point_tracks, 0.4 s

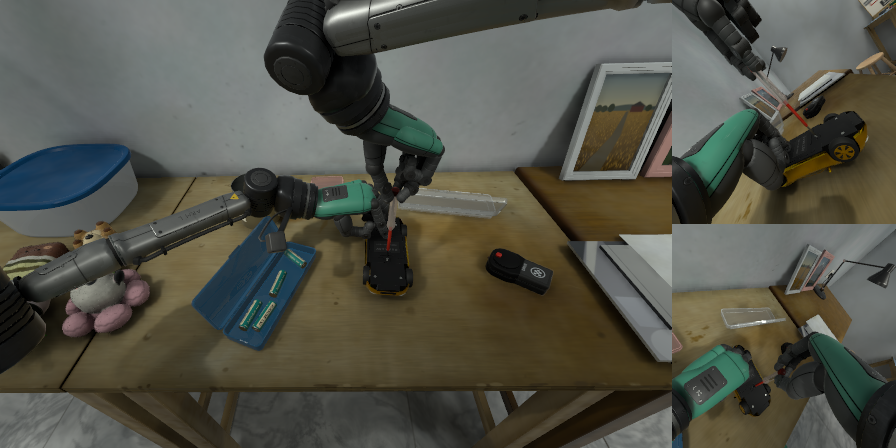R 79 -44 404, 7 74 66, 91 -33 27, 2, tips 15 39 124, 24 57 126, 6 54 124, -10 43 56, -22 41 52. L 83 17 526, 61 55 57, -79 49 37, 0, tips 21 -44 80, 17 -50 125, 6 -44 74, -10 -40 66, -22 -39 60. Base. Head 5 25. Camera 416, -2 -74 -67
0: (399.4, 101.1, 0.324)
1: (386.0, 193.1, 0.401)
2: (399.6, 188.4, 0.407)
3: (0.015, 0.039, 0.124)
4: (0.024, 0.057, 0.126)
5: (0.006, 0.054, 0.124)
6: (-0.010, 0.043, 0.056)
7: (-0.022, 0.041, 0.052)
10: (341.2, 191.8, 0.457)
11: (377.1, 235.5, 0.529)
12: (386.6, 230.1, 0.522)
13: (0.021, -0.044, 0.080)
14: (0.017, -0.050, 0.125)
15: (0.006, -0.044, 0.074)
16: (-0.010, -0.040, 0.066)
17: (-0.022, -0.039, 0.060)
base: (0.000, 0.000, 0.000)
head: (0.081, 0.429)

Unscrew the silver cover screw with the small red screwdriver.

0: (398.5, 101.7, 0.327)
1: (386.2, 193.5, 0.403)
2: (398.2, 188.7, 0.409)
3: (0.017, 0.048, 0.121)
4: (0.022, 0.048, 0.123)
5: (0.006, 0.053, 0.124)
6: (-0.011, 0.043, 0.056)
7: (-0.022, 0.041, 0.051)
10: (341.4, 192.5, 0.459)
11: (377.0, 236.2, 0.531)
12: (386.5, 230.8, 0.524)
13: (0.021, -0.044, 0.081)
14: (0.016, -0.053, 0.125)
head: (0.078, 0.429)
